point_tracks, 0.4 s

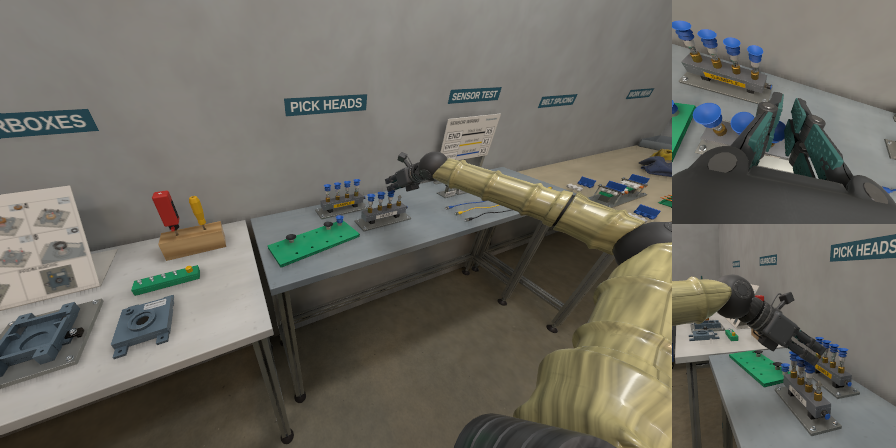R 220 -156 976, -32 8 94, 92 -22 33, 14. Camera 1426, 0 -84 -55
0: (410.1, 174.9, 0.863)
1: (387.7, 183.6, 0.971)
2: (395.1, 182.1, 0.982)

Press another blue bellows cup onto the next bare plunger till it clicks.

0: (411.0, 171.4, 0.860)
1: (386.1, 181.5, 0.963)
2: (398.2, 179.2, 0.982)
